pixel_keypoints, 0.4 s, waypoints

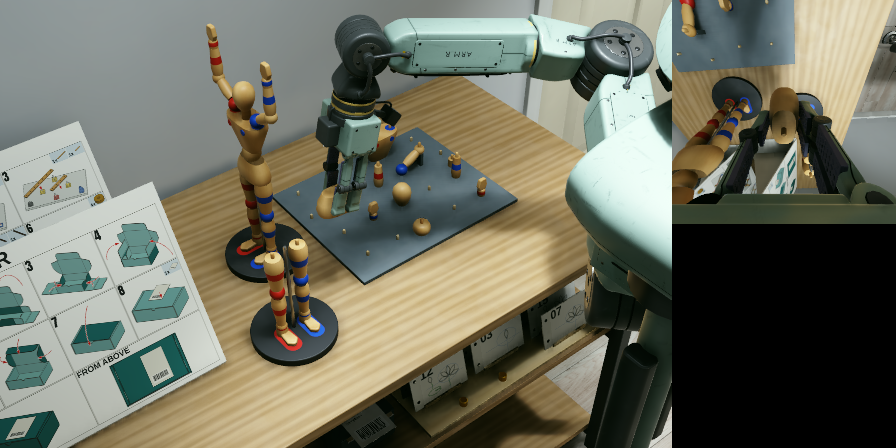R 3 -46 1356, -14 81 57, 52 55 -66, 35. Base. Camera 1058, -5 -75 -66

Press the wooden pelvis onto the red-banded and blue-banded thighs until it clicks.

R465355424453460419460470436 B500500500
